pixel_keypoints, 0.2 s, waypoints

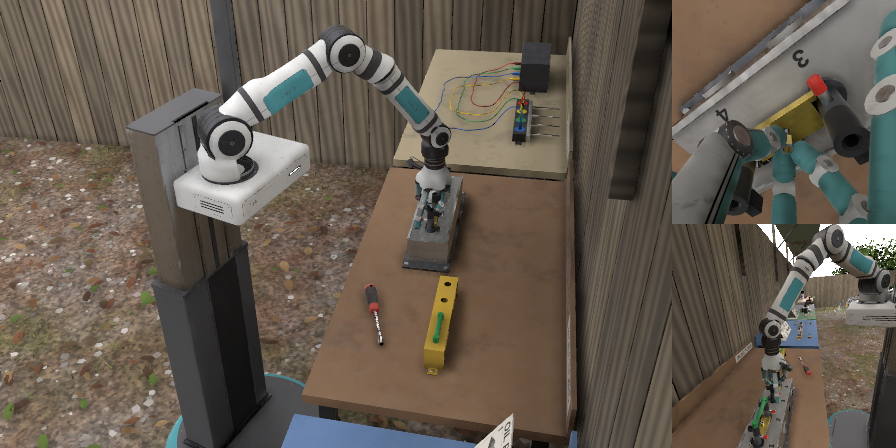R 290 -46 2235, 4 83 55, 97 10 -23, 6, tips 0 -10 146, 98 -32 141, 8 11 147, -6 8 147, -94 -30 143. Base. Camera 1346, -5 -83 -55

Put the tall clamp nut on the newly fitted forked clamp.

R596427502592478501598478502t501505497i504499497m495495497r503497498l499500500
